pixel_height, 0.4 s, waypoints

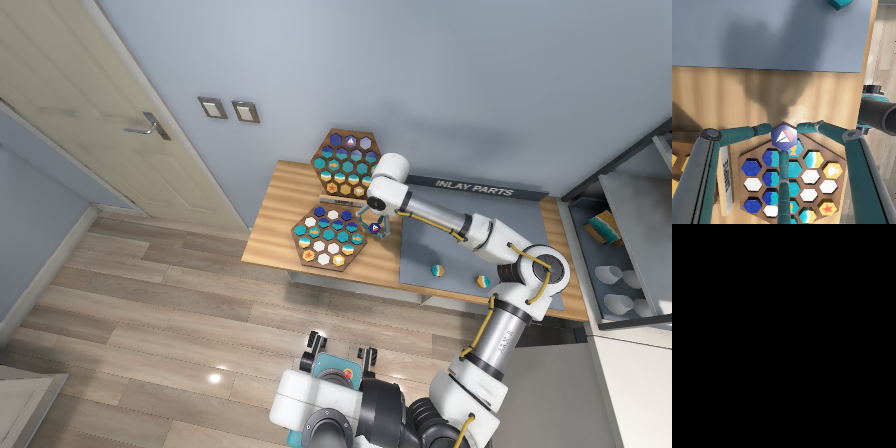R 133 785 409, 0 100 0, -62 0 -79, 43, tips 0 -27 199, 24 14 199, -24 14 199. Base. Camera 878, 0 88 47, 100 0 0

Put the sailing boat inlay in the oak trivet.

R333205081501562501485t500503500i497498499m503498499 B500500500
